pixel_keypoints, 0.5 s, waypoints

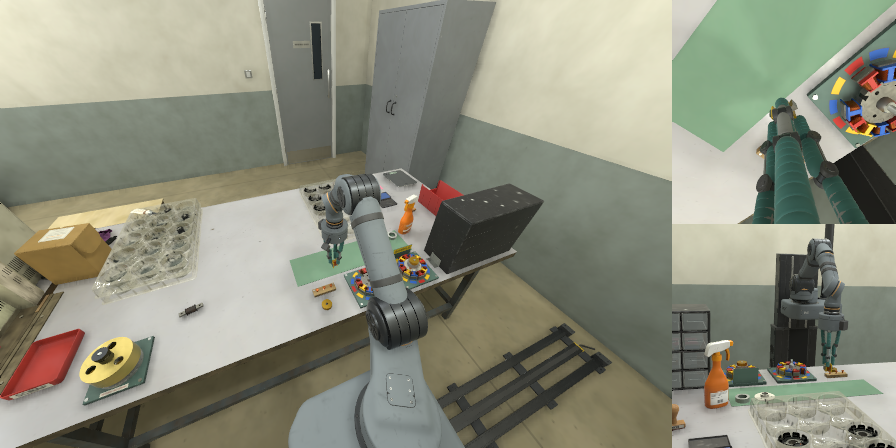R -6 151 960, 0 77 64, 93 -24 29, 22. Base. Camera 821, 0 -77 -64

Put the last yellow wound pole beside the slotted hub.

R522529478517558490521561469 B500500500
